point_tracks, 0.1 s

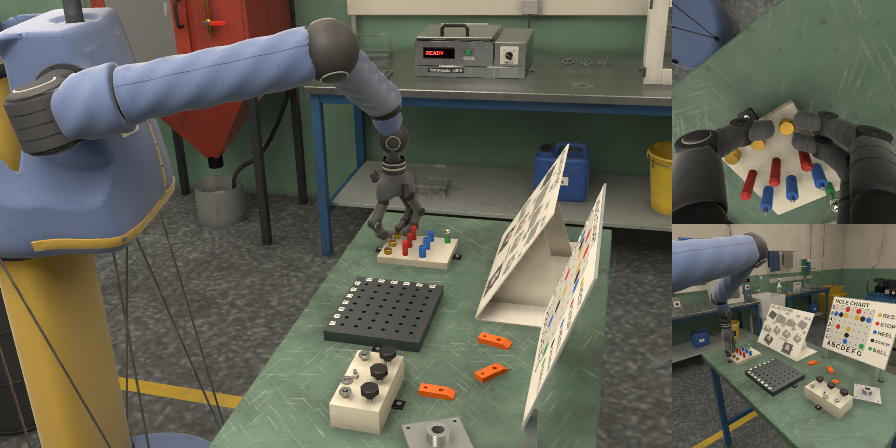R 155 28 2119, 6 90 43, 81 -29 51, 21, tips 0 -23 158, 15 21 160, -15 21 160. Base. Camera 945, -6 -91 -42
0: (393.7, 191.1, 2.068)
1: (388.8, 236.1, 2.108)
2: (400.9, 231.4, 2.129)
3: (0.000, -0.023, 0.158)
4: (0.015, 0.021, 0.160)
5: (-0.015, 0.021, 0.160)
base: (0.000, 0.000, 0.000)

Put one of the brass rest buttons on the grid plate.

0: (393.8, 192.3, 2.069)
1: (388.8, 237.3, 2.109)
2: (401.0, 232.6, 2.130)
